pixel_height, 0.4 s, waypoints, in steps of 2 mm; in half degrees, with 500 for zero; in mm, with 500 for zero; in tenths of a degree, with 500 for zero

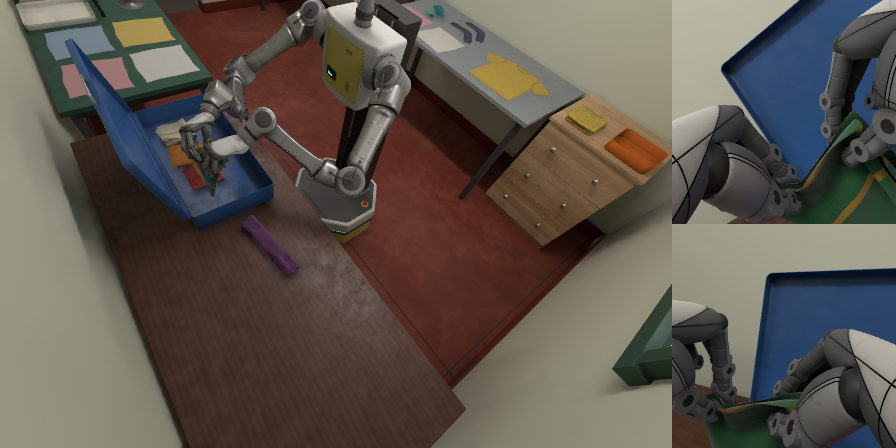R -340 774 708, 15 70 -70, -68 -44 -58, 0, tips 18 44 133, 25 59 135, 6 60 134, -11 46 61. L -292 775 652, -37 88 -29, 67 47 57, 0, tips 17 -40 136, 26 -54 136, 8 -54 137, -11 -47 60. Base. Camera 1776, 12 84 53, 99 -14 0

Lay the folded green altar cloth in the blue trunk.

R193161496504492496500t500507498i499495499m500497499r499500499 L207175496502491497500t502482494i498508497m498509495r500500500 B500500500
